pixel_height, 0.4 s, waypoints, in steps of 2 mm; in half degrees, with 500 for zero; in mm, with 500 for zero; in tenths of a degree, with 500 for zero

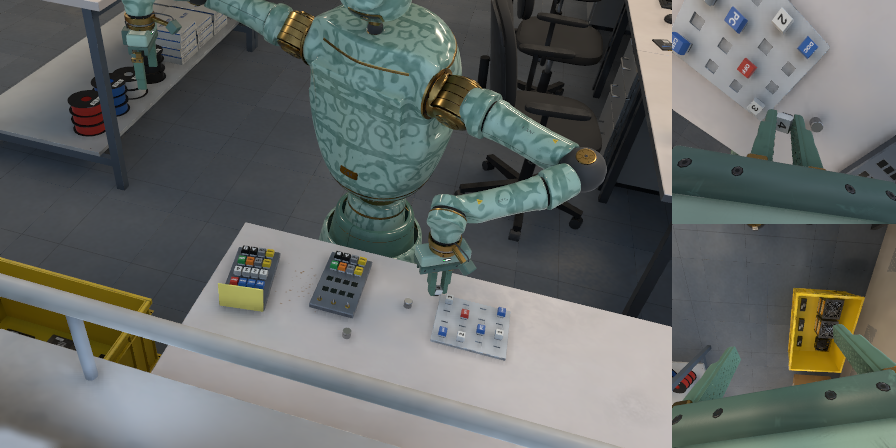R -417 763 1439, 0 100 0, 1 0 -100, 110. L 295 1006 981, 6 100 -3, -97 5 -22, 18. Base. Camera 1817, 4 65 76, 100 -7 0

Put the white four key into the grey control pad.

R147072527500500500500 L393275408502448501482 B500500500
